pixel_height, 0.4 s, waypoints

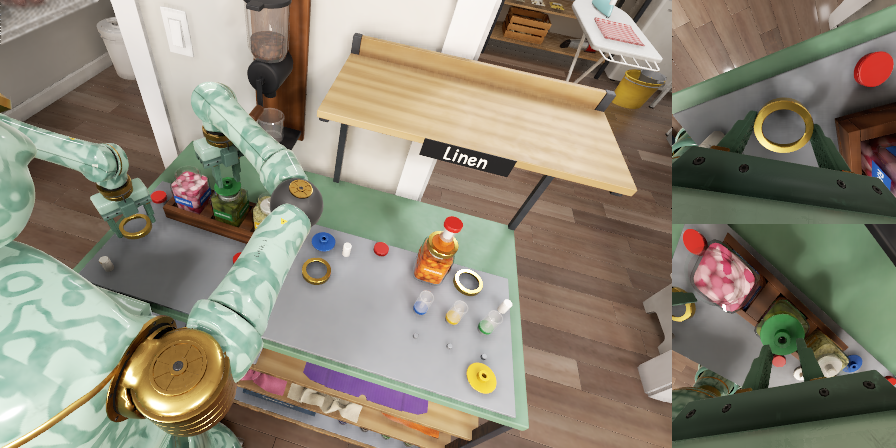R -198 623 659, 0 100 1, 81 -1 59, 34. L -436 756 603, 1 100 1, 74 -1 67, 73. Base. Camera 802, 8 75 65, 99 -11 0

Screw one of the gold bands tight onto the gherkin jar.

R268211179505532503500 L147189162500488500490 B500500500
